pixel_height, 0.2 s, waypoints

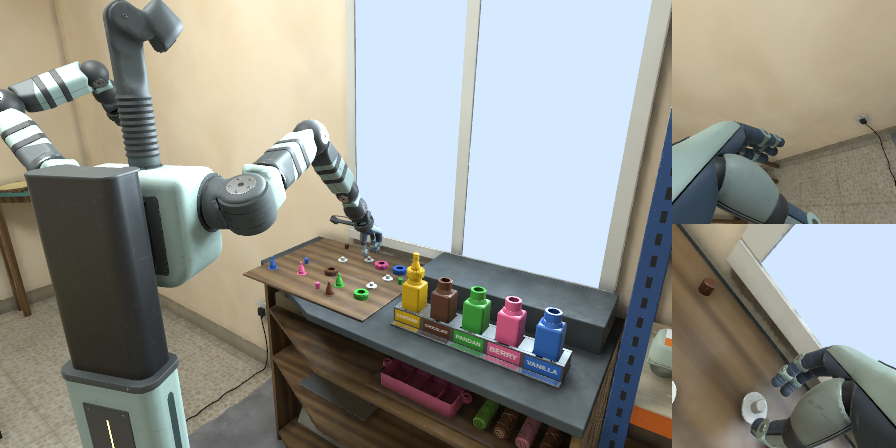R 98 547 1332, 0 100 0, 61 0 79, 33, tips 13 16 105, 20 62 105, 5 63 105, -9 34 55. L -607 199 1344, 0 100 0, -10 0 -99, 81, tips 13 10 103, 18 -89 104, 3 -89 105, -11 -90 102. Base. Camera 593, -1 32 95, 100 2 0

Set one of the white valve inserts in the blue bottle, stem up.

R369251045500500500491t500505500i500495500m500495500r500500500 L139149394500500500500 B500500500
